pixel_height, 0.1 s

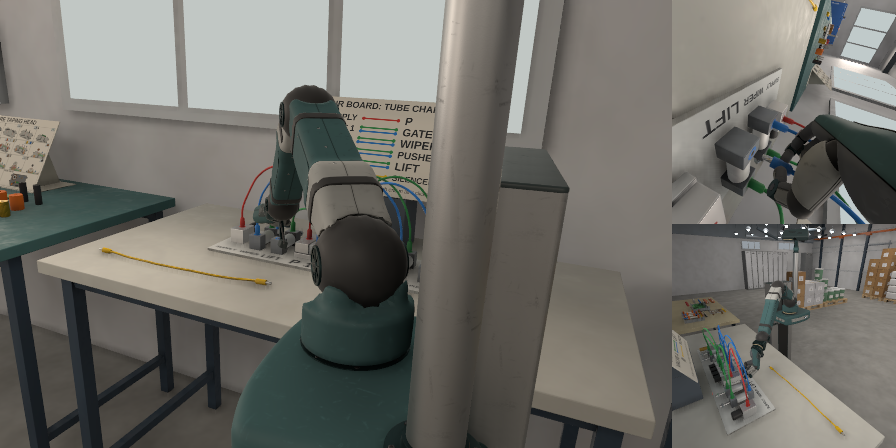R -140 411 1347, 38 46 80, -90 0 43, 2, tips 19 35 106, 18 57 108, 6 45 62. Base. Camera 502, 1 29 96, 100 -4 0

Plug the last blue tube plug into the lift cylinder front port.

R279222091500500500498t501508496i502491495m500500499 B500500500
